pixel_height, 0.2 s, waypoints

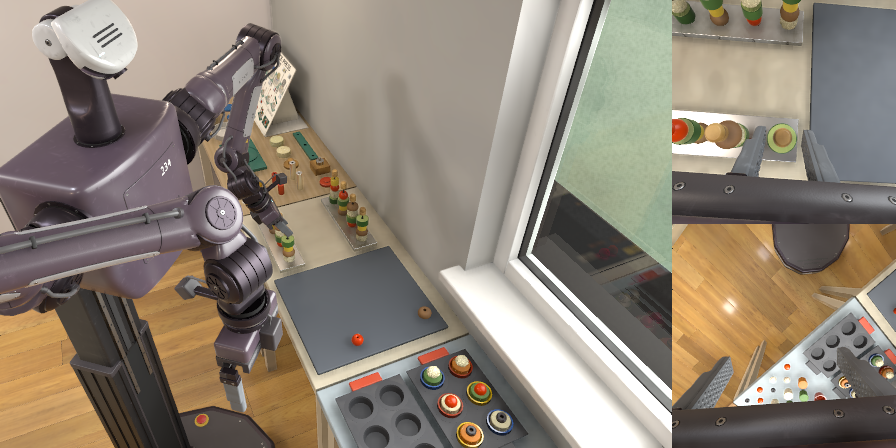R -122 688 477, 0 100 0, 27 0 96, 110. L -147 1018 1183, 46 87 19, 38 0 -93, 37. Base. Camera 1166, 0 65 76, 100 0 0

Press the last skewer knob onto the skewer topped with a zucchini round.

R253367478500500500500 L276223171500508500500 B500500500
